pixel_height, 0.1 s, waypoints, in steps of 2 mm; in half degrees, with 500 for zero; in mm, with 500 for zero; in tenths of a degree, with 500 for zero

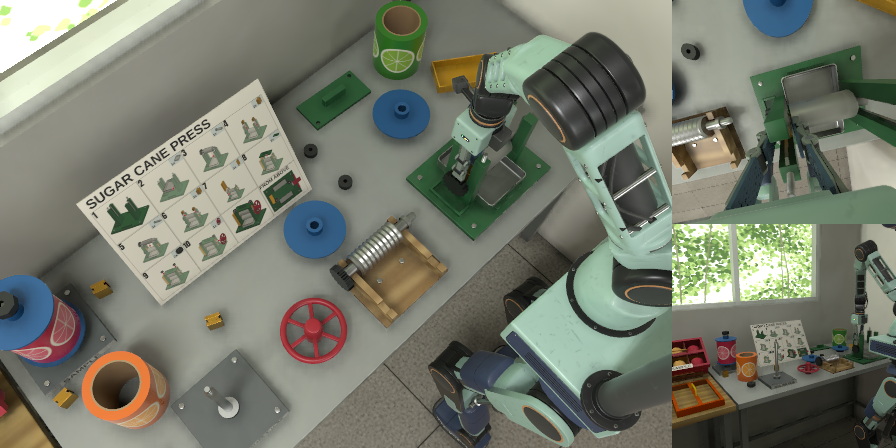R 254 1076 606, 0 100 0, 73 0 68, 28. Base. Camera 1982, 0 91 41, 100 1 0

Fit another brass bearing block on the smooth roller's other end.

R467164455500500498501
